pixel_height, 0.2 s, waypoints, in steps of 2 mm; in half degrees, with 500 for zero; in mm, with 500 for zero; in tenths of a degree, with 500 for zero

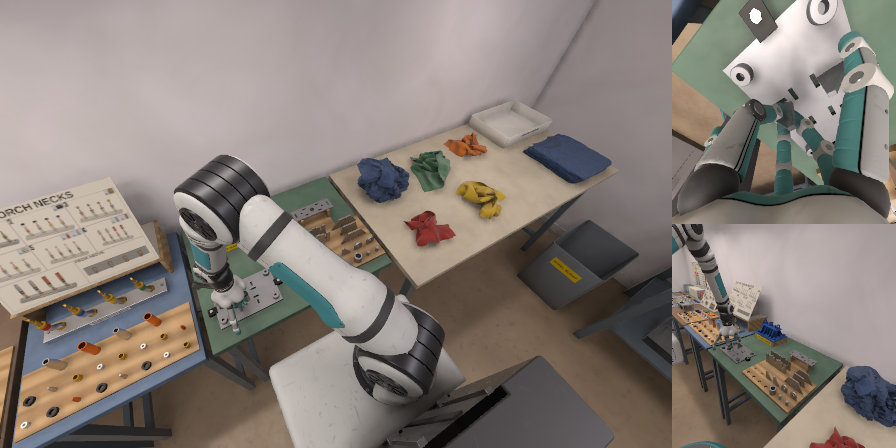R -325 885 356, 0 100 0, 87 0 49, 2, tips 0 -8 146, 89 -29 145, 6 8 146, -5 7 147, -89 -29 145. Base. Camera 1733, 0 79 62, 100 0 0

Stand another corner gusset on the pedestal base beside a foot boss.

R238304420500499500510t500524482i501500500m486482484r515480482l499500500 B500500500
